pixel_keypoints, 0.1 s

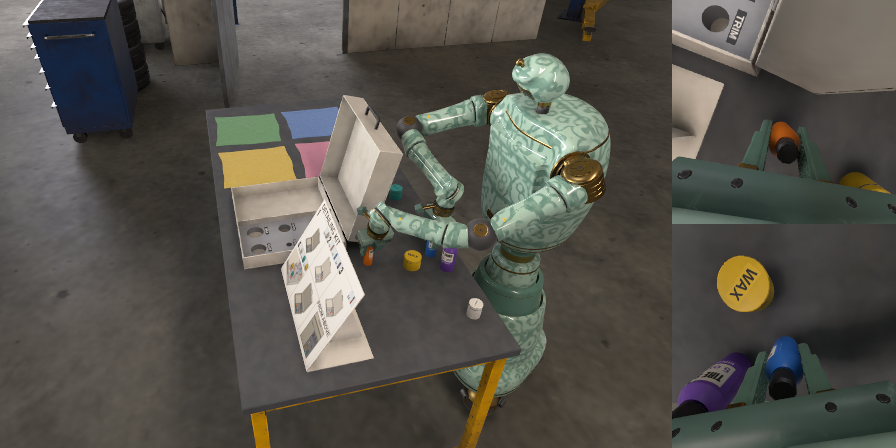R 328 60 1724, -17 82 55, -41 -57 71, 36. L 109 90 1689, -16 54 83, 92 -22 32, 29. Base. Camera 1160, 1 -79 -61

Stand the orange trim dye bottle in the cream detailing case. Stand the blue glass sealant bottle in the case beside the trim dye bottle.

R604481500597531502590518498 L538510500536537499525541501 B500500500
